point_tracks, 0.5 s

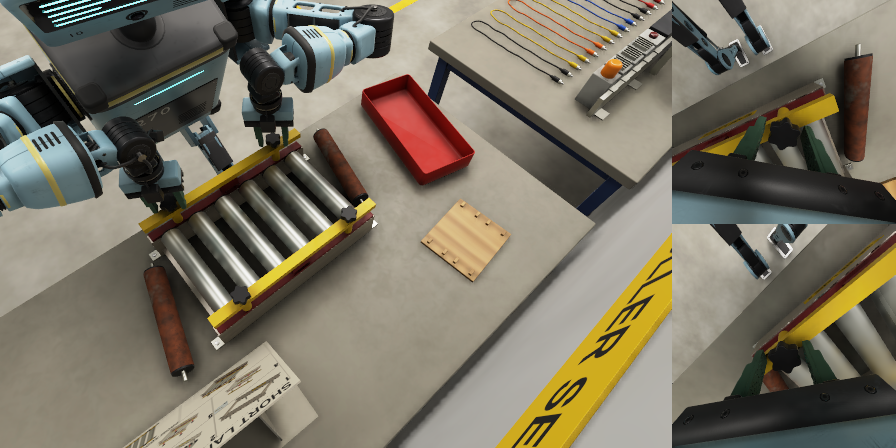R -374 -43 893, -3 49 87, 98 -17 13, 51. L -155 -206 991, -3 48 87, 100 -2 4, 49. Base. Camera 1716, 3 -49 -87
0: (147.0, 171.6, 0.789)
1: (151.1, 206.5, 0.889)
2: (183.7, 201.2, 0.898)
10: (266.4, 103.5, 0.886)
11: (286.3, 139.5, 0.993)
12: (258.1, 139.8, 0.989)
base: (0.000, 0.000, 0.000)

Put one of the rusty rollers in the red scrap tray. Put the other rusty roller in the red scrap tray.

0: (143.8, 166.7, 0.775)
1: (148.1, 202.6, 0.875)
2: (181.7, 197.7, 0.884)
10: (265.5, 98.3, 0.872)
11: (286.2, 135.6, 0.979)
12: (256.7, 135.4, 0.976)
